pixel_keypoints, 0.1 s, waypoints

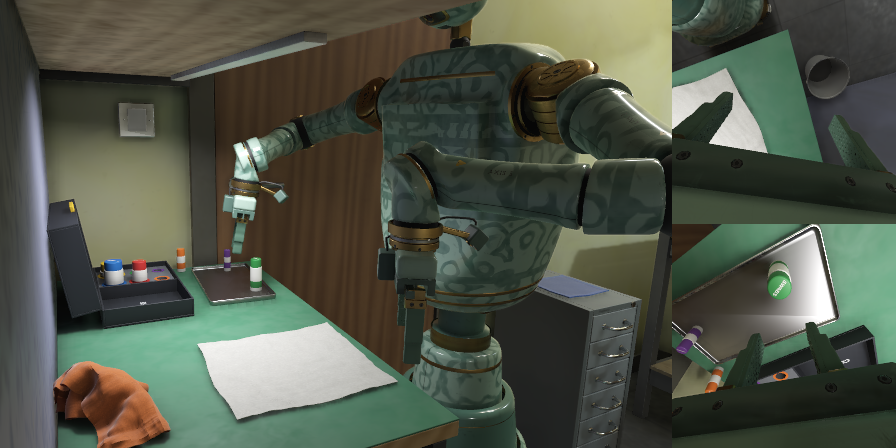R -231 50 1211, -18 97 15, 22 19 -96, 49. L 96 147 693, -3 98 20, -5 20 -98, 110. Base. Camera 404, 3 -98 -19

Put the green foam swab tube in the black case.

R424458503415527503416537504 L576533500 B500500501
